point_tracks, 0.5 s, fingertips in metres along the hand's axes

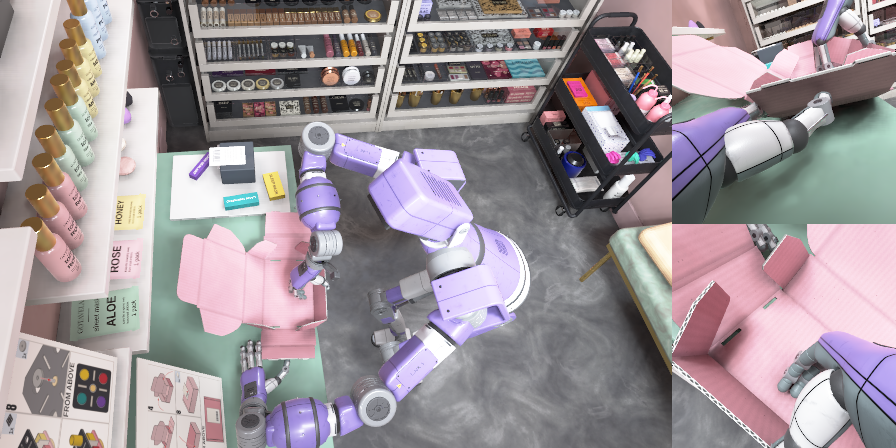R -67 197 1451, 28 51 81, -94 33 11, 57, tips 14 7 125, 21 78 125, 4 80 124, -12 81 122. L -185 419 1340, 14 23 96, 34 90 -27, 63, tips 92 -70 74, 28 -143 97, 5 -153 102, -18 -146 97. Base. Camera 2180, 8 -53 -84
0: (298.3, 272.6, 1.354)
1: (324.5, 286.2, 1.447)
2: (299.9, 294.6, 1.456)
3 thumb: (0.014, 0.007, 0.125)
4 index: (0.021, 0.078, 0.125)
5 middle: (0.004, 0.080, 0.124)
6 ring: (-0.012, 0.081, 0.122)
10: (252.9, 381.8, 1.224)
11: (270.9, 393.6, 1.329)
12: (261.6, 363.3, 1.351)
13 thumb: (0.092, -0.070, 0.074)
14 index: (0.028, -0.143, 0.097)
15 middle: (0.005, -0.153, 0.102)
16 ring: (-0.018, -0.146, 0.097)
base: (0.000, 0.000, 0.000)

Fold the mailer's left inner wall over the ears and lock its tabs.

0: (291.1, 272.2, 1.361)
1: (314.4, 288.6, 1.449)
2: (305.8, 292.3, 1.454)
3 thumb: (0.016, 0.034, 0.121)
4 index: (0.020, 0.059, 0.123)
5 middle: (0.004, 0.060, 0.123)
6 ring: (-0.012, 0.064, 0.122)
10: (259.8, 399.8, 1.216)
11: (270.2, 409.0, 1.326)
12: (260.2, 378.9, 1.341)
13 thumb: (0.092, -0.071, 0.073)
14 index: (0.028, -0.142, 0.098)
15 middle: (0.005, -0.153, 0.103)
16 ring: (-0.018, -0.147, 0.096)
base: (0.000, 0.000, 0.001)
